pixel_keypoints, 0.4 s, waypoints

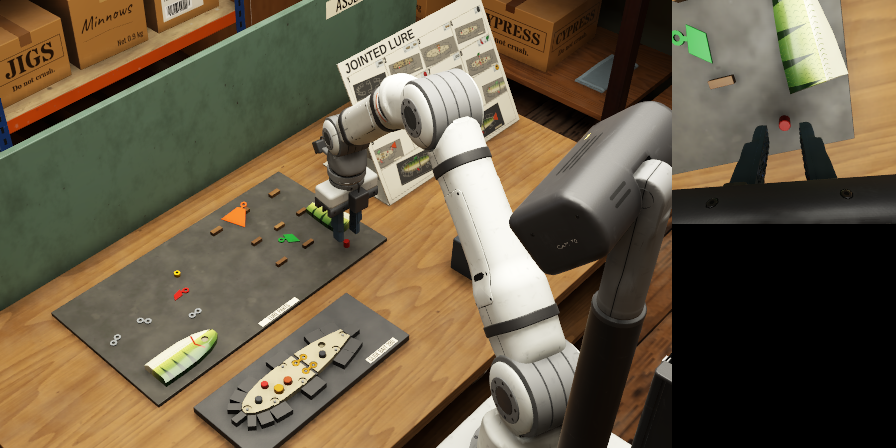R 20 12 1907, 0 76 65, 79 -41 47, 28. Base. Camera 1312, 0 -75 -66

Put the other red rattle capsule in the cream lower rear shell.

R510444507 B500500500
